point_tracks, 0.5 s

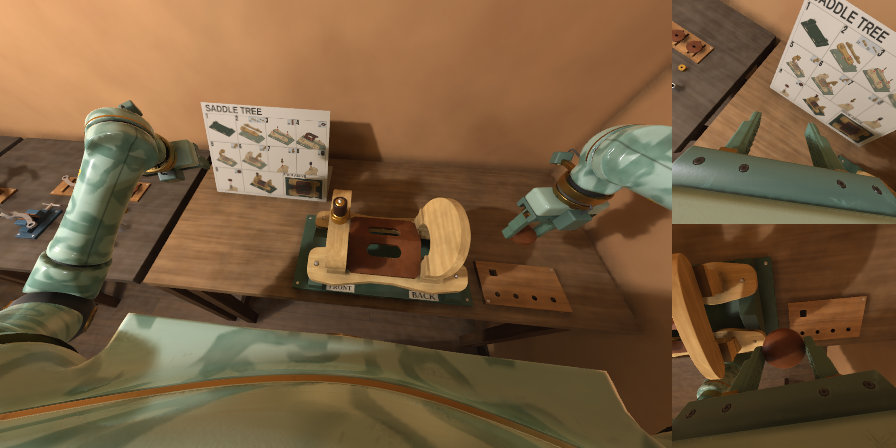R 409 17 488, 0 55 84, 100 -3 2, 55. L -353 -137 541, -17 -7 98, 96 -23 15, 62. Base. Camera 653, 0 -55 -84
0: (571.1, 194.8, 0.388)
1: (505.8, 231.2, 0.488)
2: (539.6, 230.0, 0.489)
10: (158.5, 154.8, 0.423)
11: (206.6, 163.1, 0.547)
12: (170.6, 169.6, 0.535)
base: (0.000, 0.000, 0.000)

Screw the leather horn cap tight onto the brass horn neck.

0: (515.3, 156.9, 0.345)
1: (462.7, 211.1, 0.437)
2: (485.8, 198.6, 0.454)
10: (158.5, 154.8, 0.423)
11: (206.6, 163.1, 0.547)
12: (170.7, 169.6, 0.535)
